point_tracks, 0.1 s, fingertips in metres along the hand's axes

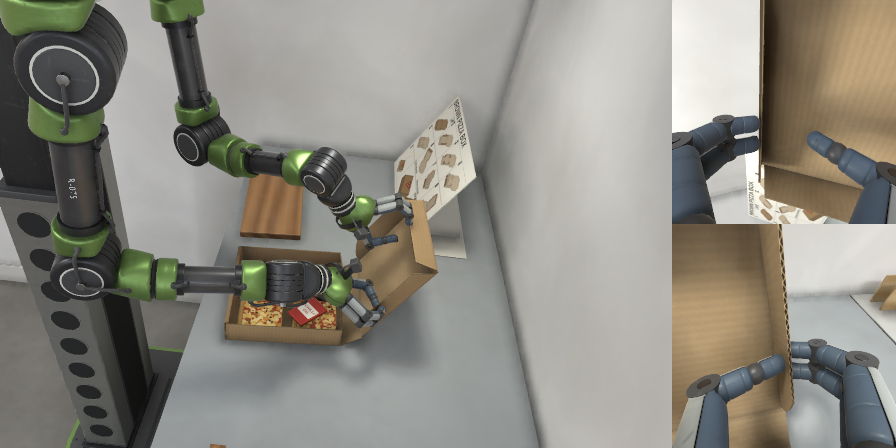R 96 182 1173, 83 51 22, -12 56 -82, 0, tips 0 -7 127, 12 9 131, -12 8 130. L 150 13 1227, 91 30 28, -41 70 58, 45, tips 0 31 129, 12 -31 130, -12 -31 130. Base. Camera 1828, 9 -76 -64
0: (332.9, 282.7, 1.147)
1: (381.4, 307.4, 1.182)
2: (380.8, 314.0, 1.165)
3 thumb: (0.000, -0.007, 0.127)
4 index: (0.012, 0.009, 0.131)
5 middle: (-0.012, 0.008, 0.130)
10: (354.1, 211.9, 1.192)
11: (396.7, 239.1, 1.245)
12: (411.2, 218.4, 1.208)
13 thumb: (0.000, 0.031, 0.129)
14 index: (0.012, -0.031, 0.130)
15 middle: (-0.012, -0.031, 0.130)
base: (0.000, 0.000, 0.000)

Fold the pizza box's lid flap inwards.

0: (332.6, 282.6, 1.148)
1: (381.1, 307.3, 1.182)
2: (380.5, 313.9, 1.165)
3 thumb: (0.000, -0.002, 0.124)
4 index: (0.012, 0.004, 0.128)
5 middle: (-0.012, 0.002, 0.127)
10: (362.2, 200.1, 1.172)
11: (401.4, 231.3, 1.231)
12: (419.0, 210.3, 1.194)
13 thumb: (0.000, 0.033, 0.129)
14 index: (0.012, -0.032, 0.131)
15 middle: (-0.012, -0.031, 0.131)
